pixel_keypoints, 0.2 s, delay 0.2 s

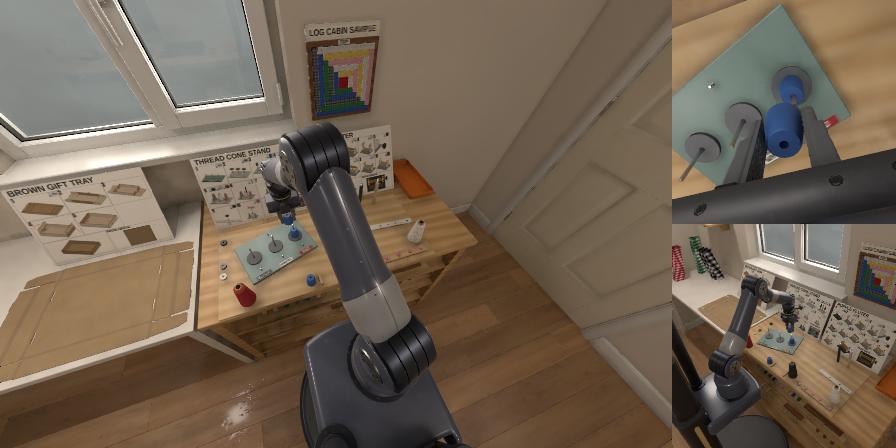R -181 -21 840, 0 62 78, 95 -24 19, 34. Base. Camera 1533, 0 -63 -78

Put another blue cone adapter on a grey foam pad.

R425475472428510476439506474 B500500500
